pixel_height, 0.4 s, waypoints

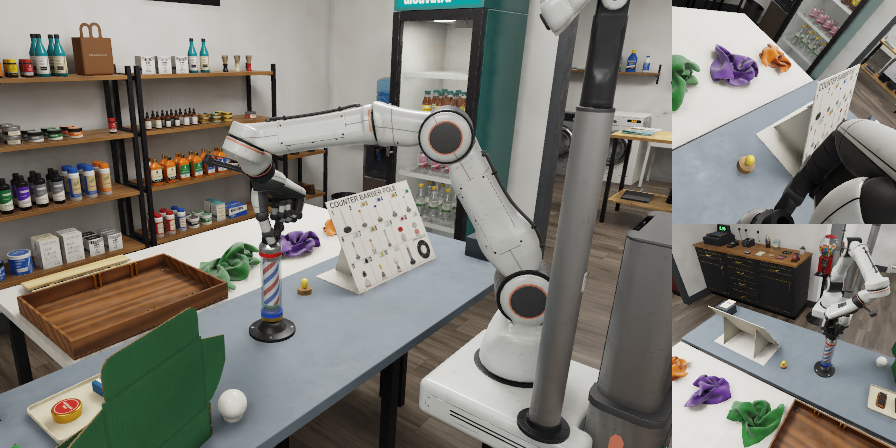R -153 446 1241, -1 100 1, 42 0 91, 13, tips 8 44 174, 23 91 177, 9 64 89, -14 61 79, -31 59 72. Base. Camera 714, 0 32 95, 100 -1 0

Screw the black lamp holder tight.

R270235268499513499488t514513497i502487496m500500500r500500500l501499501 B500500500
